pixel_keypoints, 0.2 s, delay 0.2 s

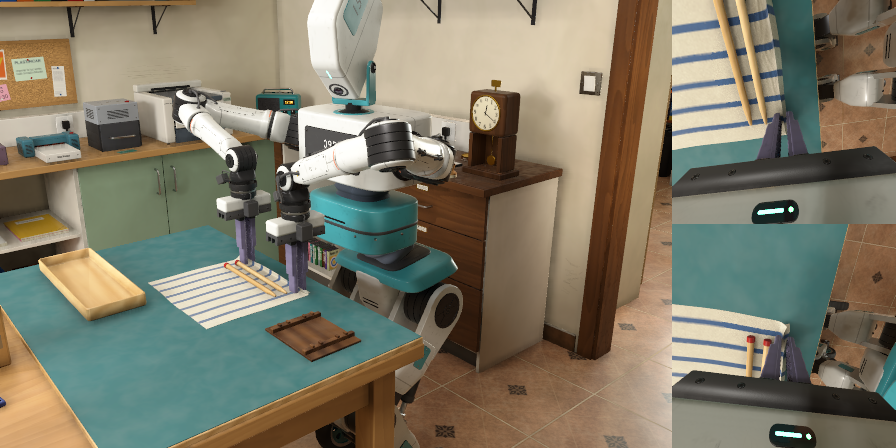R -226 87 1649, 1 95 32, 79 -20 57, 10. L -88 141 1482, 1 95 32, 79 -20 57, 10. Base. Camera 1414, -1 -95 -32

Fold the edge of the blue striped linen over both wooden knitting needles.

R408483500407552502415549499 L459518501465590499458593502 B500500500
